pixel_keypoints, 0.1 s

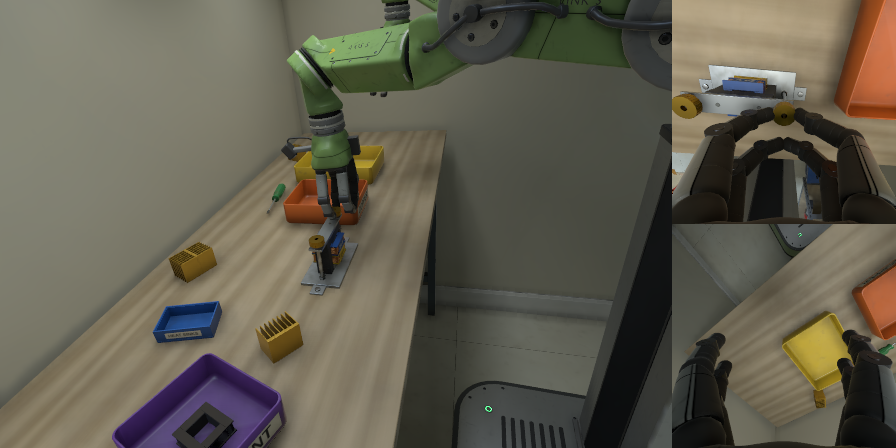R 161 -352 1019, 11 87 48, -77 38 -51, 126, tips 18 -74 147, 18 74 147, -18 74 147, -18 -74 147. L 14 -30 758, 18 87 47, 22 -50 84, 18, tips 19 17 146, 18 -17 146, -18 -6 141, -18 5 142. Base. Camera 435, -11 -87 -49

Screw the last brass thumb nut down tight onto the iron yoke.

R560214500m500500500 L494385497508473482501481505t500473486i500537479m500524486r500476485 B500500500
